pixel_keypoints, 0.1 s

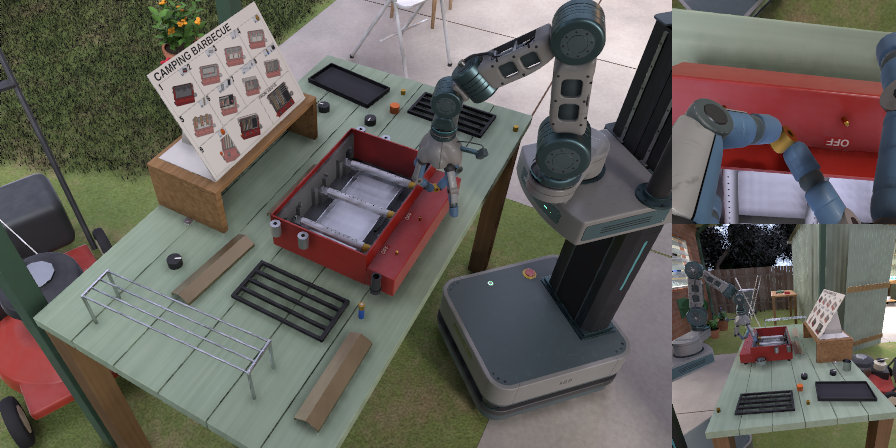R 248 -95 1499, 1 69 72, -94 26 -24, 10, tips 0 -16 154, 97 0 156, 0 13 153, -98 0 156. Base. Camera 1167, -1 -69 -72

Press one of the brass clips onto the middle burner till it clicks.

R603386499601439499594443501t500504498i500500500m500495497r500500500 B500500500
